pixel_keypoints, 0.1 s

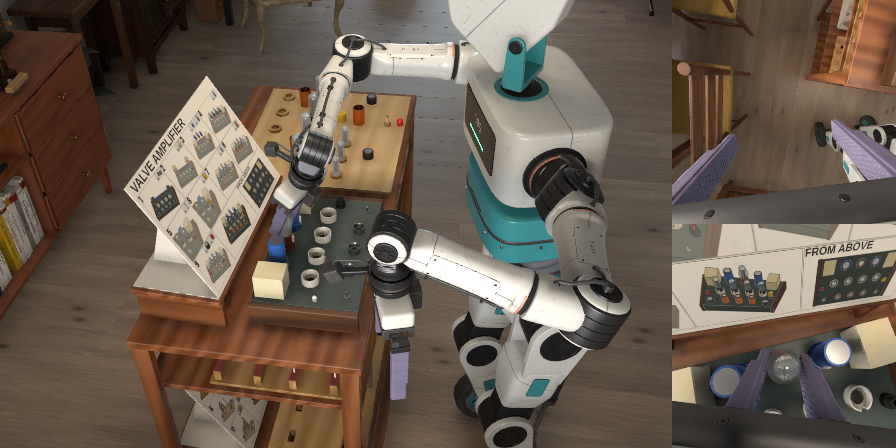R -119 0 1721, -31 56 77, 54 -56 63, 39. L 87 214 1259, 4 76 65, -13 -64 76, 128. Base. Camera 1233, -4 -76 -65

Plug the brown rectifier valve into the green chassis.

R460459507440515508452496505 L552621500544647500560753500 B500500500
